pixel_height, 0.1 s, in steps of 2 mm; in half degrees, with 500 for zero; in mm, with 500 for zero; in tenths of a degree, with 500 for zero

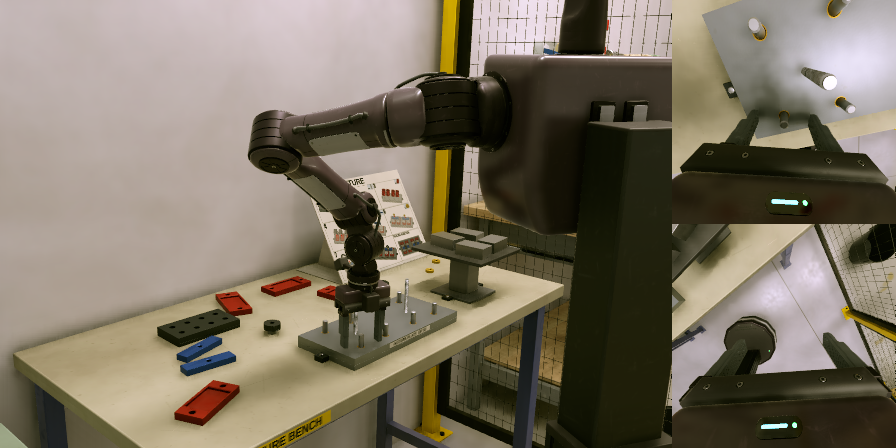R 637 389 1630, 0 100 0, 95 0 31, 110. L 64 602 1364, -1 100 2, 89 0 45, 72. Base. Camera 1500, 0 25 97, 100 -1 0

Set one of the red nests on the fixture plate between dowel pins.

R592215556 L357329459500503500500 B500500500
